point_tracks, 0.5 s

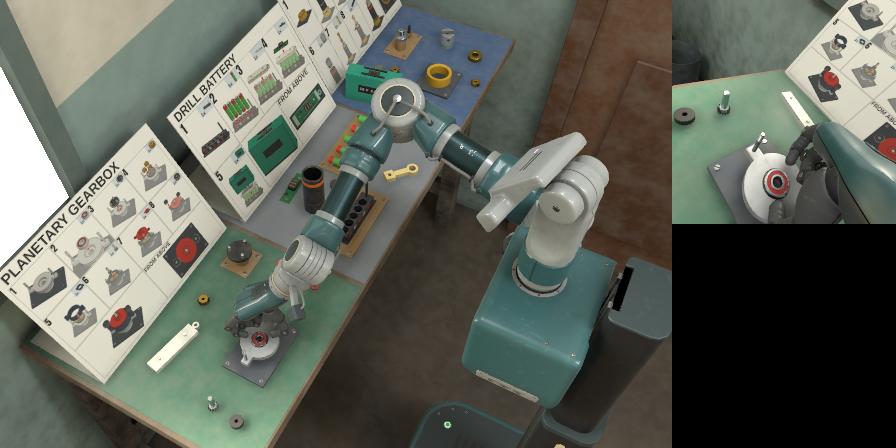R -151 219 1353, 1 74 67, -100 1 0, 27, tips 16 16 108, 17 71 109, 6 44 69, -10 41 61, -22 40 56. Base. Camera 1265, -2 -59 -81
0: (251.6, 294.3, 1.272)
1: (269.1, 335.7, 1.353)
2: (245.1, 335.9, 1.353)
3: (0.016, 0.016, 0.108)
4: (0.017, 0.071, 0.109)
5: (0.006, 0.044, 0.069)
6: (-0.010, 0.041, 0.061)
7: (-0.022, 0.040, 0.056)
base: (0.000, 0.000, 0.000)

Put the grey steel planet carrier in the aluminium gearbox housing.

0: (250.1, 288.4, 1.254)
1: (267.7, 330.8, 1.335)
2: (243.9, 331.0, 1.335)
3: (0.016, 0.019, 0.106)
4: (0.017, 0.075, 0.108)
5: (0.006, 0.044, 0.074)
6: (-0.010, 0.040, 0.066)
7: (-0.021, 0.039, 0.059)
